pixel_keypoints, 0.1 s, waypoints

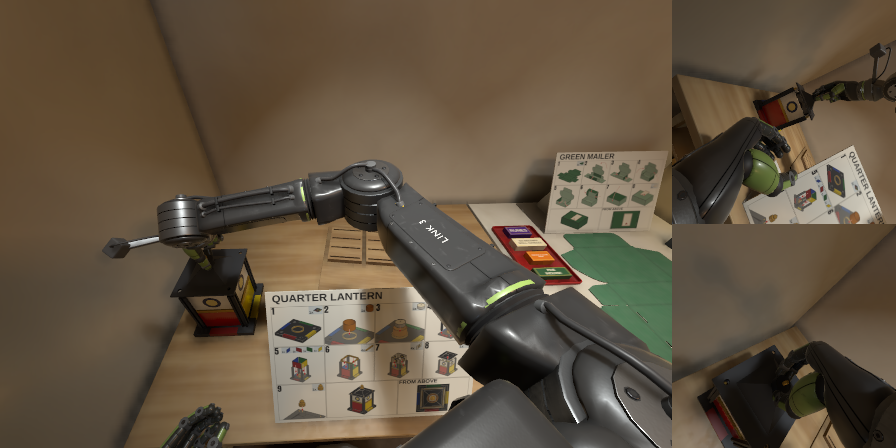R -302 84 585, -2 74 67, -46 -60 65, 20, tips 15 31 124, 24 65 125, 6 67 125, -10 43 56, -22 42 51. L -203 331 422, 62 -58 53, 75 21 -63, 26, tips 15 -27 124, 21 -67 125, 4 -67 126, -12 -68 122, -27 -70 109. Base. Camera 679, 0 -75 -66

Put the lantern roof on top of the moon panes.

R351499509372562516371550500t502520493i498488496m500489496r500500500l501498501 L306890499384807504373781496t500500500i500500500m500500500r500501500l500500500 B500500500
